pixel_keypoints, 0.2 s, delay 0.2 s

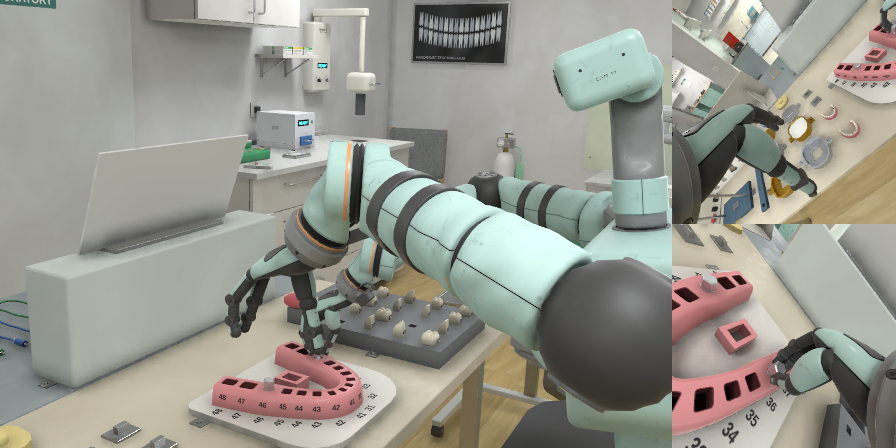R -29 218 1241, -4 98 20, -95 -10 30, 7, tips 11 29 104, 20 51 105, 5 48 105. L -61 118 753, -2 97 23, 86 14 -50, 81, tips 13 10 103, 18 -89 104, 3 -90 105. Base. Camera 556, 2 -97 -23

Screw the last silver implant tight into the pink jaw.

R484587497487690490476680504t501499500i500501500m501501500 L442502497480681498404651498 B500500500
